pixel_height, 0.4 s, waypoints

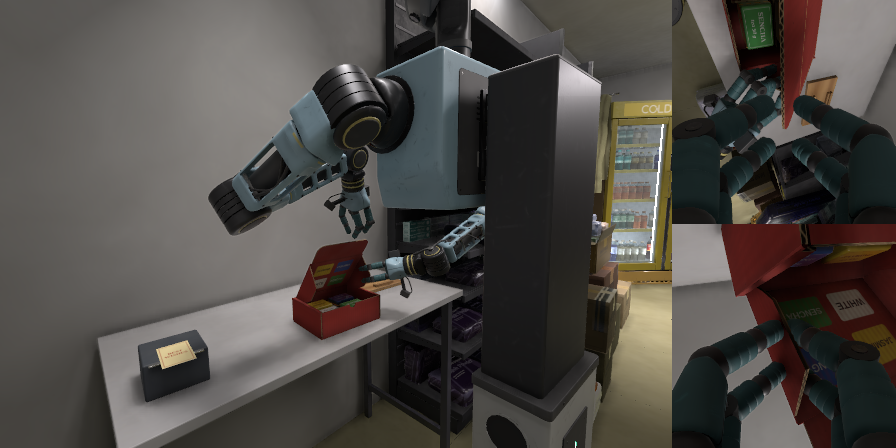R 87 268 946, -87 28 42, -47 -16 -87, 0, tips 18 -7 131, 19 8 132, -19 10 131, -19 -6 131. L 56 113 868, 8 89 46, -55 -34 76, 12, tips 19 14 131, 19 -14 131, -19 -14 131, -19 14 131. Base. Camera 398, 0 11 99, 100 3 0

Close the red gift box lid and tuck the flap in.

R365273130500500501501t500506498i500483492m500483491r500508496 L363228283500500499500t500501500i500500500m500500500r500501500 B500500500
